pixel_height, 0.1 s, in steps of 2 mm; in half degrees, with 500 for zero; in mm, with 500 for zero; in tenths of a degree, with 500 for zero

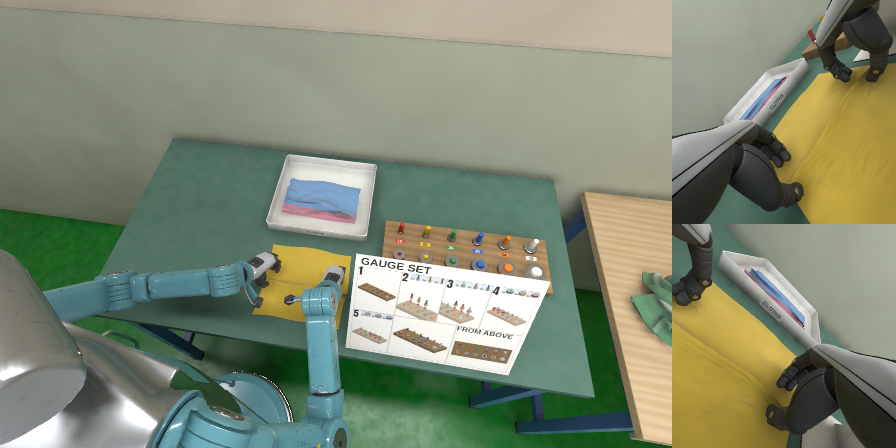R -24 980 374, 5 100 1, 31 -2 95, 30, tips 16 27 123, 20 68 124, 4 75 124. L -212 979 413, 3 100 2, -46 3 -89, 34, tips 16 -25 124, 21 -73 125, 4 -75 125. Base. Camera 1834, -2 86 52, 100 2 0

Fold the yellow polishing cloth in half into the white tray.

R333287427501500500488t500502500i501498500m500495500 L269275427500500500508t499508501i500500501m500501501 B500500500
